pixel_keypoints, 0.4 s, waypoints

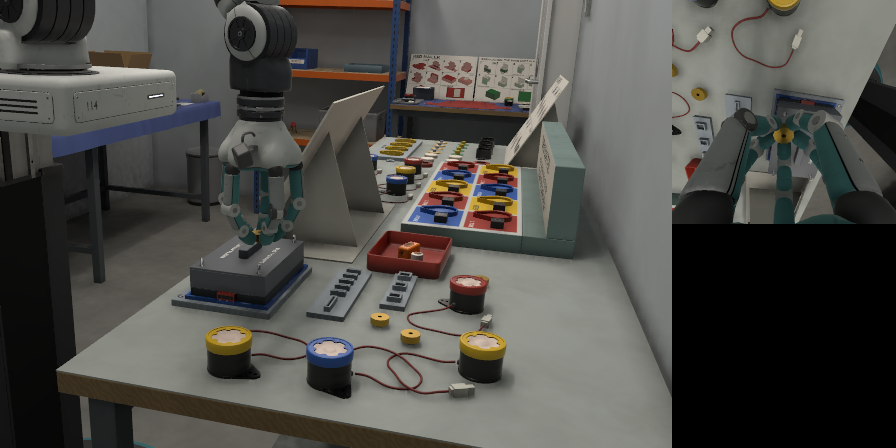R -101 10 876, -4 96 27, -50 -25 83, 19, tips 0 -18 145, 17 -6 146, 10 14 146, -10 14 146, -17 -6 146. Base. Camera 1168, 4 -96 -28

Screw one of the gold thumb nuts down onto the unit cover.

R423390504427526511419519497t500507496i487506492m492489493r508489493l513506492
